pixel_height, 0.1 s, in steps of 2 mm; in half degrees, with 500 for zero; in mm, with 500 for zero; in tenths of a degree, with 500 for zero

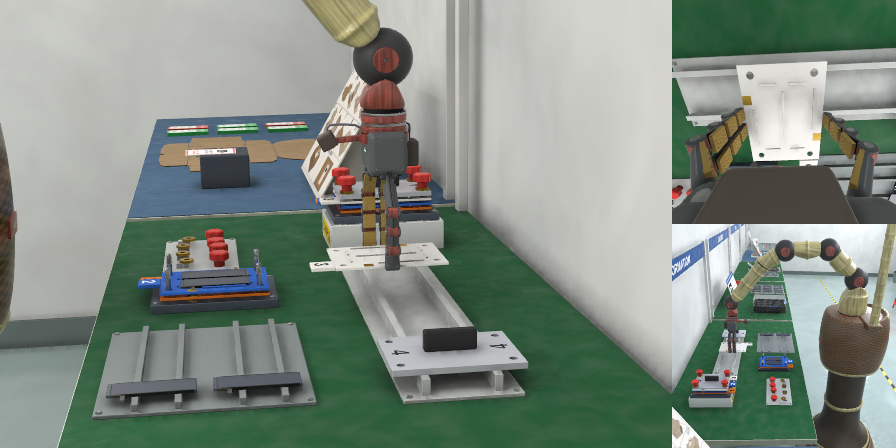R 61 398 1549, 0 100 0, 12 0 -99, 115. Base. Camera 1277, -1 22 97, 100 2 0

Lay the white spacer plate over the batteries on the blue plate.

R347251440500500501490 B500500500
